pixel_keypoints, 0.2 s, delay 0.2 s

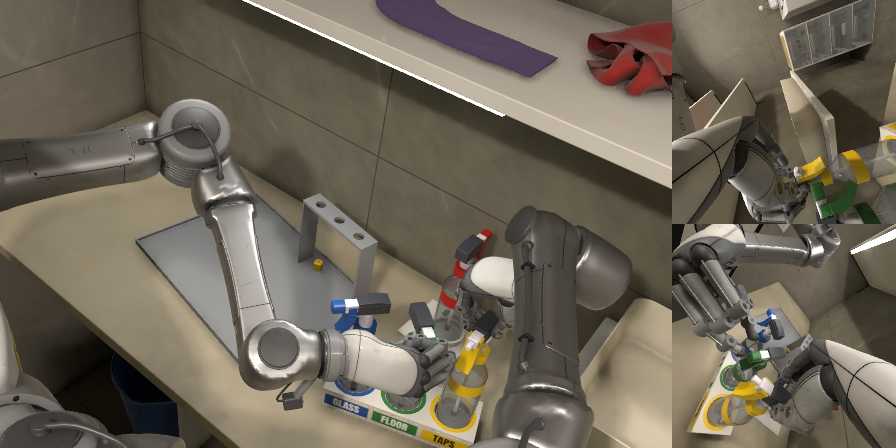R 214 143 1007, 7 64 76, -75 -47 47, 17, tips 15 31 134, 27 64 135, 8 65 135, -11 47 60. L 133 173 952, 64 -19 74, -75 -34 56, 13, tips 15 -30 134, 17 -72 135, 7 -47 80, -11 -43 71. Base. Camera 976, 10 -77 -63

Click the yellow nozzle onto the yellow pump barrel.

R654572501652651505640639498t504531488i496484494m498486494r500499500 L471661538533618517543621521t501493498i501508498m500500500r499500499 B500500500
